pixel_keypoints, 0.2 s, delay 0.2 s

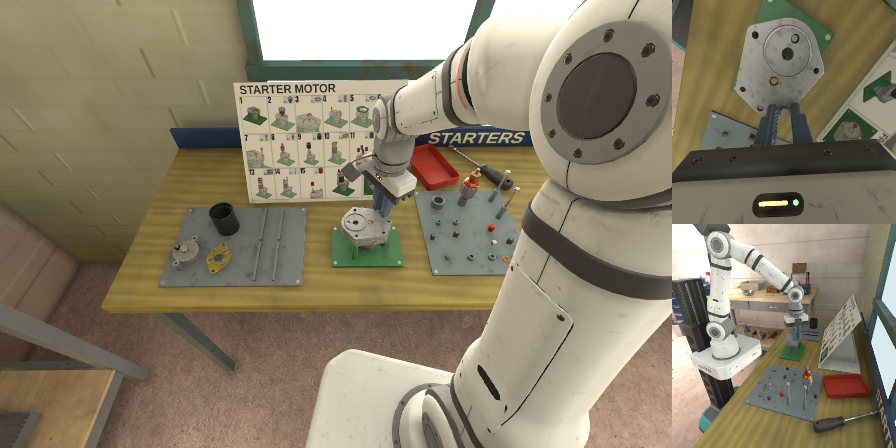R 101 -35 659, 0 61 79, -56 -66 51, 16. Camera 605, 0 -61 -79

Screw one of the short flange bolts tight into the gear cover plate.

R552413500551480503538469497
